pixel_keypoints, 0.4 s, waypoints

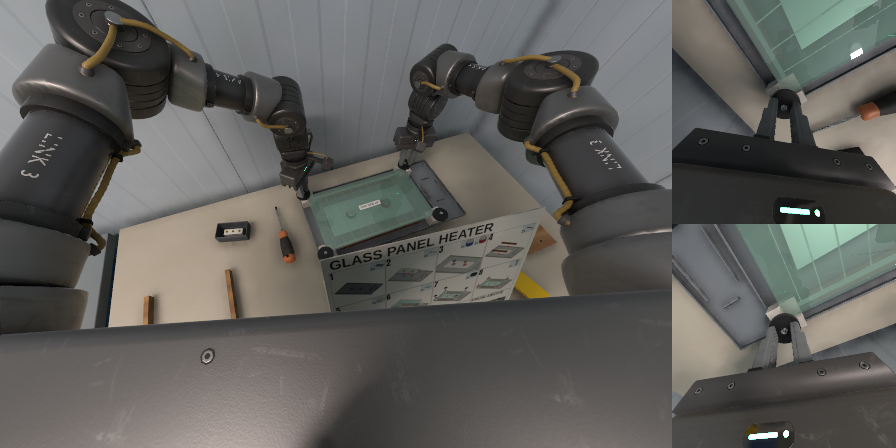R 236 -213 756, 0 49 87, -99 10 -5, 19. L -103 -103 693, 0 49 87, -40 80 -45, 19. Base. Camera 1454, 0 -49 -87

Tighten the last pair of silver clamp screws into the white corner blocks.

R581351471576398476565400474 L459399470463452474468437475 B500500500
